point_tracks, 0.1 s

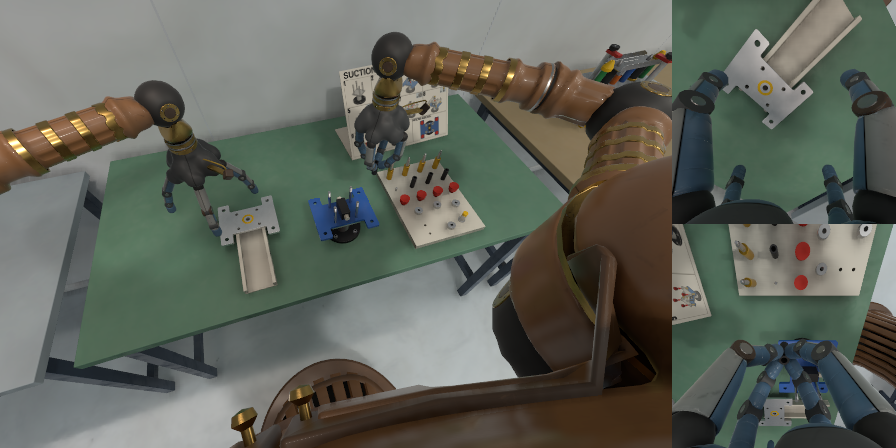R 112 -174 794, 1 54 84, -46 74 -48, 11, tips 0 -15 178, 15 0 178, 0 15 178, -15 0 178. L -334 -71 775, 0 55 83, 30 79 -53, 195, tips 0 110 179, 110 0 179, 0 -110 179, -110 0 179. Camera 769, 0 -55 -83
0: (380.7, 124.8, 0.694)
1: (377.3, 157.1, 0.802)
2: (372.9, 164.2, 0.787)
3: (0.000, -0.015, 0.178)
4: (0.015, 0.000, 0.178)
5: (0.000, 0.015, 0.178)
6: (-0.015, 0.000, 0.178)
10: (194.4, 165.0, 0.675)
11: (215.6, 228.6, 0.718)
12: (209.8, 169.4, 0.832)
13: (0.000, 0.110, 0.179)
14: (0.110, 0.000, 0.179)
15: (0.000, -0.110, 0.179)
16: (-0.110, 0.000, 0.179)

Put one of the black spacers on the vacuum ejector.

0: (363.1, 127.3, 0.670)
1: (361.1, 161.7, 0.775)
2: (358.0, 166.4, 0.765)
3: (0.000, -0.009, 0.175)
4: (0.006, 0.000, 0.173)
5: (0.000, 0.007, 0.174)
6: (-0.007, 0.000, 0.174)
10: (194.4, 165.0, 0.675)
11: (215.6, 228.7, 0.718)
12: (209.9, 169.4, 0.832)
14: (0.109, 0.001, 0.179)
16: (-0.109, 0.000, 0.179)
